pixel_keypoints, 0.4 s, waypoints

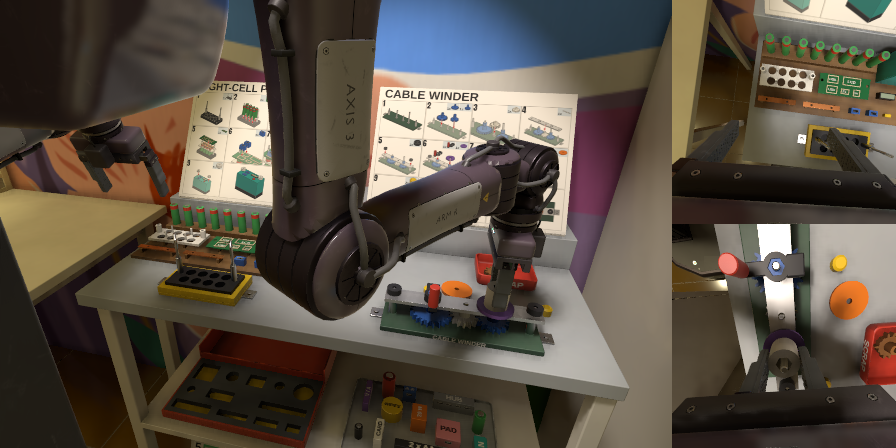R 259 109 656, -1 90 43, 23 -42 88, 35. L -383 -70 775, 6 70 71, 98 8 -17, 110. Base. Camera 457, 1 -90 -43

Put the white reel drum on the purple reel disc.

R674500500664626475657578522 L269361500
